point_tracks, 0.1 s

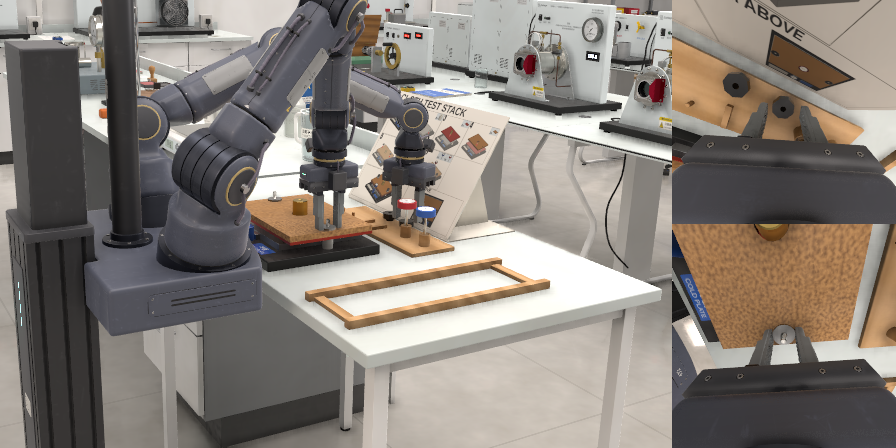R -15 -3 1833, -2 96 29, 87 -13 48, 31. L 158 -21 2024, -2 96 29, 78 20 -59, 45. Base. Camera 593, 2 -96 -28
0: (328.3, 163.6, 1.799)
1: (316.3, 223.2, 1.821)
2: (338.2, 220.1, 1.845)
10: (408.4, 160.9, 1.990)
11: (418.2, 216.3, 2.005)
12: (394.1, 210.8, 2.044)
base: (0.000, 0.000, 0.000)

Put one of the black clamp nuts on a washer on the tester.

0: (328.2, 163.6, 1.799)
1: (318.2, 223.0, 1.823)
2: (336.2, 220.4, 1.843)
10: (407.9, 167.5, 1.995)
11: (417.7, 222.7, 2.010)
12: (393.6, 217.0, 2.049)
